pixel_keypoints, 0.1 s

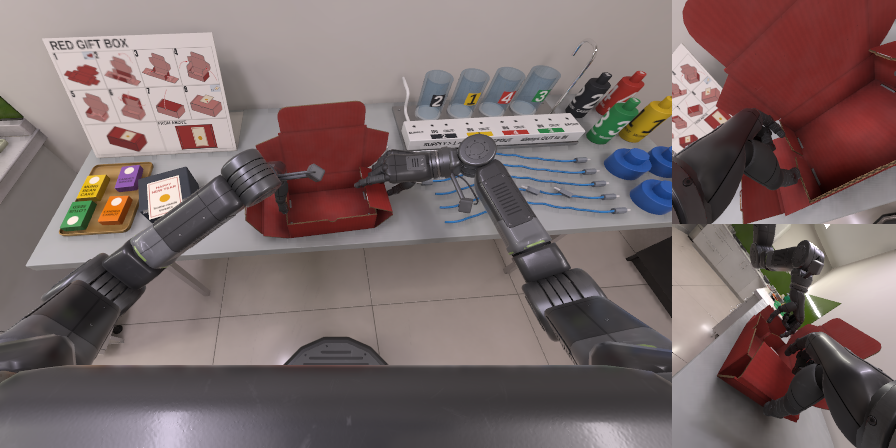R 96 -87 655, -51 25 82, -86 -13 -49, 57, tips 15 -2 124, 15 95 126, 6 44 75, -10 40 66, -21 39 59. L -125 -64 649, 3 51 86, 12 85 -51, 35, tips 15 -12 124, 15 -82 125, 6 -44 72, -10 -41 64, -22 -39 58. Base. Head 0 58. Camera 1455, 0 -53 -85

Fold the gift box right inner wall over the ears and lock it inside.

R572417498547451497524442504t500505500i500496500m500500500r500500500l500500499 L437408503448477499447445505t500502500i500499500m500500500r500500500l500500500 B500500500
